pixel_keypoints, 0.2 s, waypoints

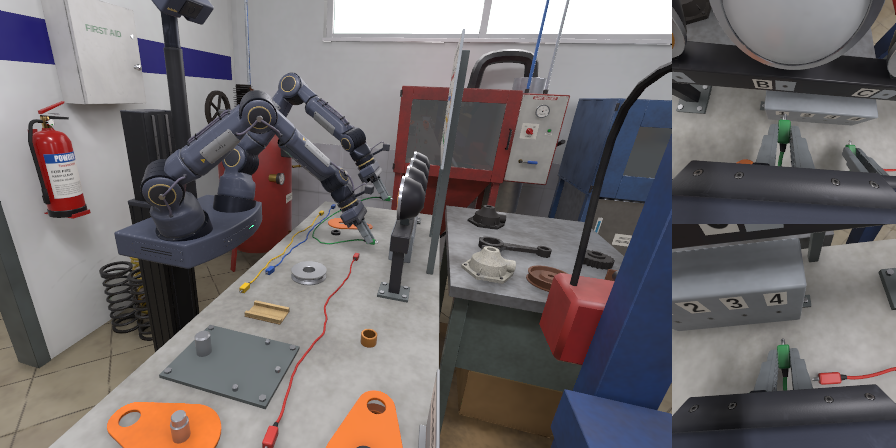R 110 47 1119, 51 85 15, -29 33 -90, 15. L 174 -103 1211, 51 85 15, -28 33 -90, 15. Base. Camera 490, 4 -93 -36

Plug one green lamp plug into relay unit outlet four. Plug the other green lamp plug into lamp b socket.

R517475499536519493534523504 L534412498550457504551455493 B500501501
